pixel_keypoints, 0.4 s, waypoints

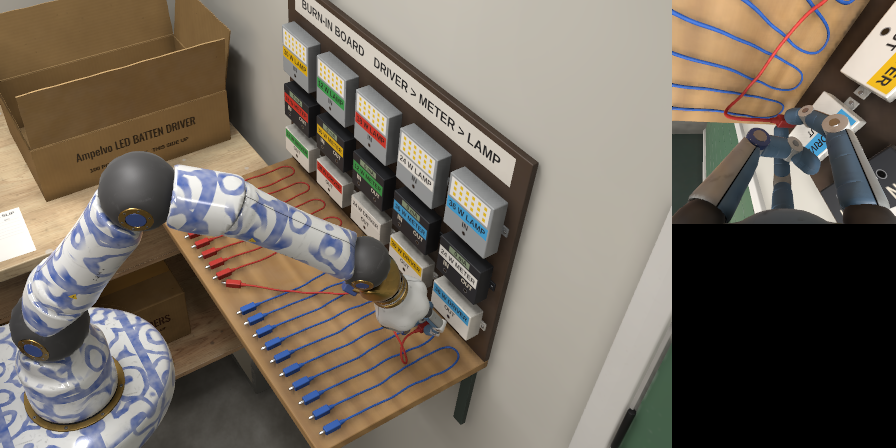R 144 169 1259, 42 46 79, 74 -67 0, 18, tips 0 27 100, 12 3 143, -11 2 143. Base. Camera 1053, 2 -73 -68

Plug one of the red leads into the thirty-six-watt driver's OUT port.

R572601509591651508601637508t500500500i486497493m515499492 B500500500
